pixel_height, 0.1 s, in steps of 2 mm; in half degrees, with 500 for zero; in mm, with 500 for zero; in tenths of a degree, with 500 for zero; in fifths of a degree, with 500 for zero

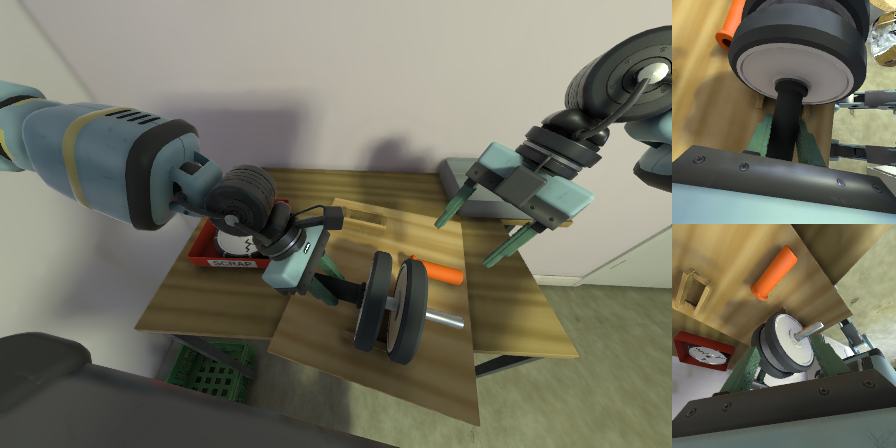R 190 259 200, -38 91 -18, 64 12 -76, 71. L -4 363 172, 53 83 -17, -29 -1 -96, 32. Base. Head 12 49. Camera 1159, 0 75 66, 100 0 0

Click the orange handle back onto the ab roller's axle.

R468239444497517506500 L333287398500500500469 B500500500 E499500
